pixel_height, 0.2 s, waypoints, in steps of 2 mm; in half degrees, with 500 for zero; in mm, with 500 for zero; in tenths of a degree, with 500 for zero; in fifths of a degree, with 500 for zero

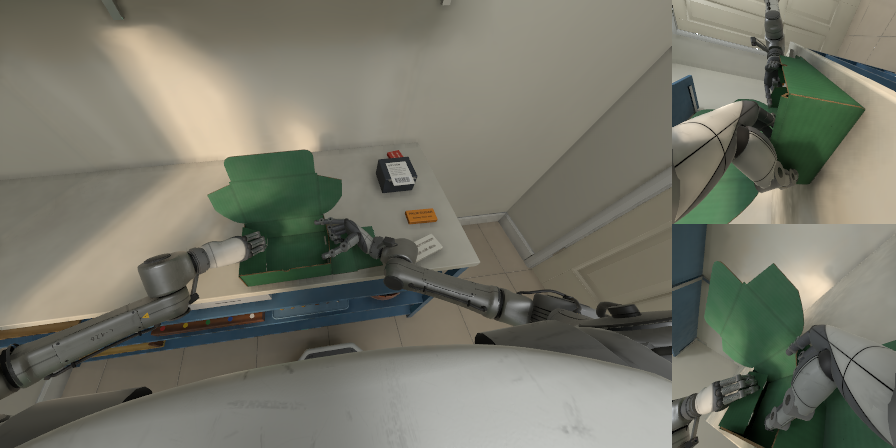R -40 597 351, -97 9 -23, -23 5 97, 67, tips 10 -4 134, 18 111 134, 7 47 81, -11 44 72. L -257 623 344, 7 72 69, -97 22 -14, 44, tips 14 -21 134, 25 -85 135, 6 -77 135, -11 -72 132. Base. Head -8 56. Camera 1479, 0 83 56, 100 0 0

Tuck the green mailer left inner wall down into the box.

R322239436500500500500t500499499i494497500m500500500r500500500 L249245424502499509483t501490499i500506500m500503500r499497500 B500500500 E500499
